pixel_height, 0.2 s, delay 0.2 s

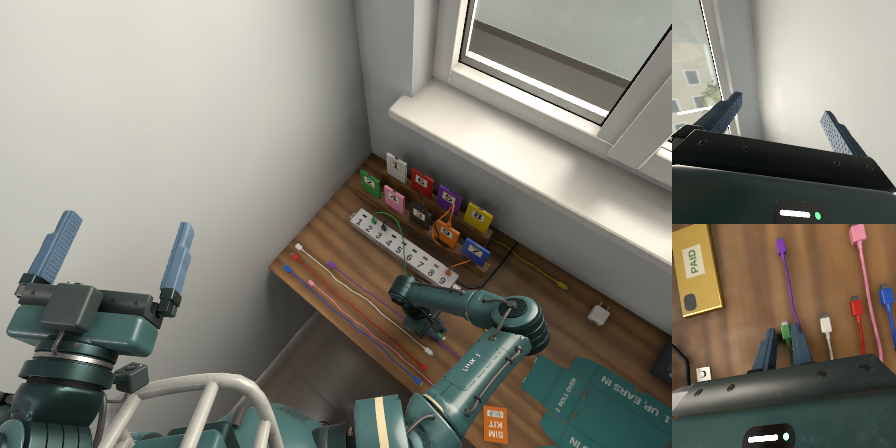R 110 1124 178, 43 83 -36, -64 0 -77, 20. L -274 340 166, 6 11 99, -97 -21 9, 110. Base. Camera 1142, -14 90 42, 99 15 0

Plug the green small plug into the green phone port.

R439332014500500500480 L127229802 B500500500
